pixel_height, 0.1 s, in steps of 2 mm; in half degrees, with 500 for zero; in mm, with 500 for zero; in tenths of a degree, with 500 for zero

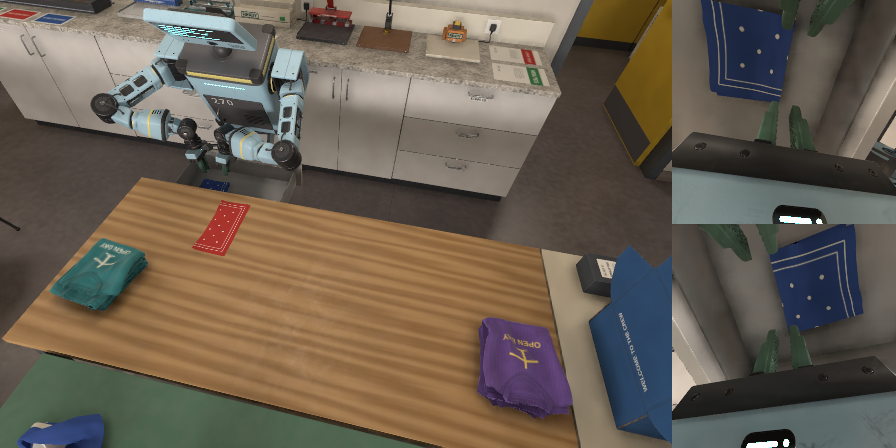R -561 1121 1334, 15 99 -5, -21 -2 -98, 16. L -461 1118 1316, -16 99 2, 21 1 98, 16. Base. Camera 1865, 3 74 67, 100 -4 0

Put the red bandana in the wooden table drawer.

R204167375500500500500 L225170376500500500500
